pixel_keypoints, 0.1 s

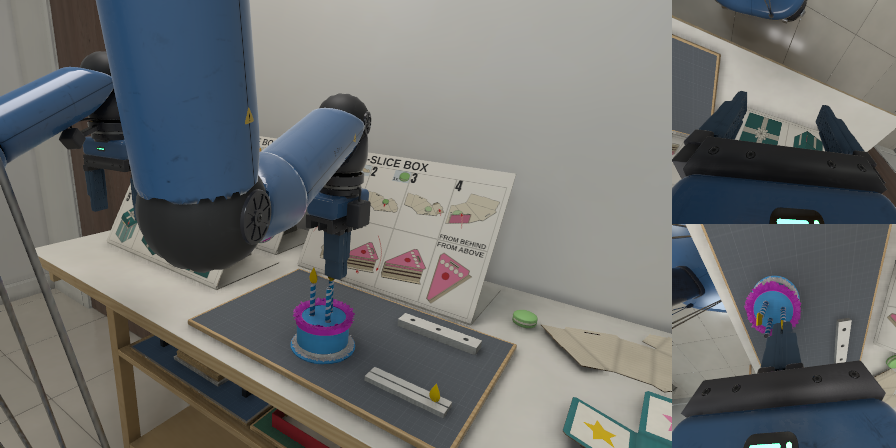R 0 69 678, -4 95 30, 58 -22 78, 1. L -385 -29 782, -4 95 30, -91 -16 37, 94. Base. Camera 413, 4 -95 -30

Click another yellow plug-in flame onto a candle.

R502459502496573504502568499 L278373500 B500500500
